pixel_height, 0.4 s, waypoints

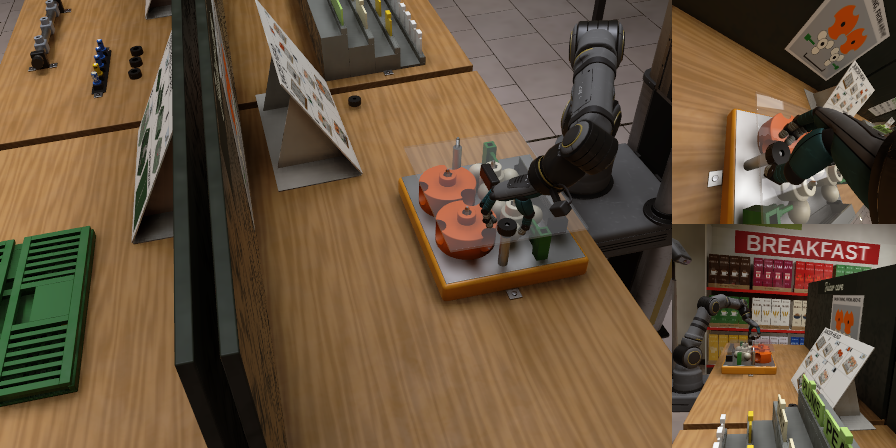R 229 808 861, 0 100 0, -86 1 51, 40, tips 10 13 104, 17 67 105, 3 65 105. Base. Camera 949, -5 67 74, 100 8 0

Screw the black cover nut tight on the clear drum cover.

R506224141500380499499t503500500i501498500m501500500 B500500500
